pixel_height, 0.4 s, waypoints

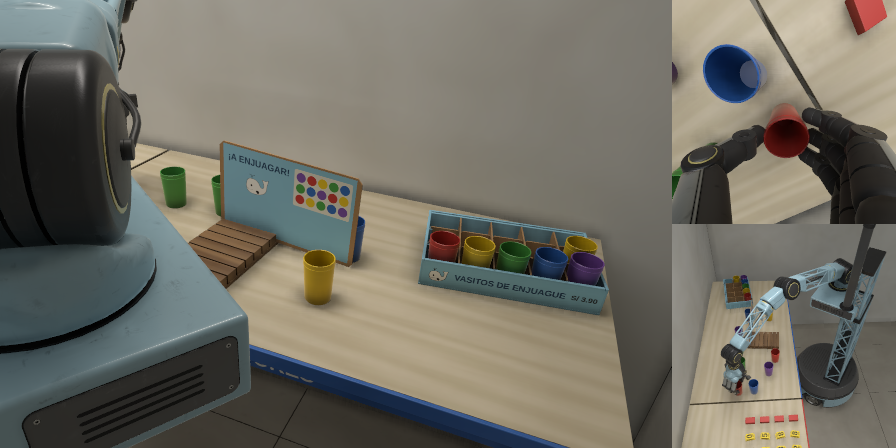R -522 498 1191, 0 100 0, -53 0 85, 51, tips 0 -36 175, 30 32 177, 0 39 178, -30 32 177. Base. Camera 584, 3 49 87, 100 -5 0

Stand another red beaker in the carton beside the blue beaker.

R117140130500500500485t500506499i500500500m500491498r500499500 B500500500
